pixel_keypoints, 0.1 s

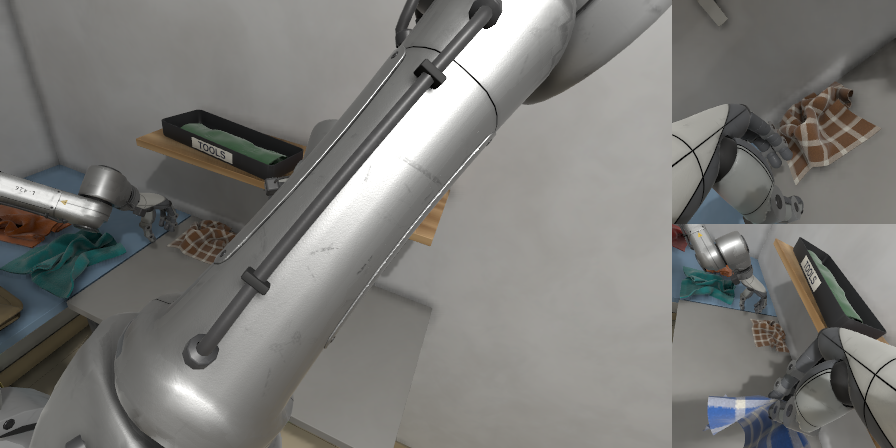R -102 20 697, -16 84 53, -48 -53 70, 0, tips 17 39 135, 24 54 136, 6 54 136, -11 51 132. L -480 23 1036, -11 79 61, -39 53 -75, 42, tips 14 -22 134, 25 -80 135, 6 -80 135, -12 -80 131. Base. Camera 752, 13 -81 -57

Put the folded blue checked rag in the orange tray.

R459409474453505474450496476t503523491i497487494m499491495r500500500 L318457500t500500500i500500499m500499500r500500500
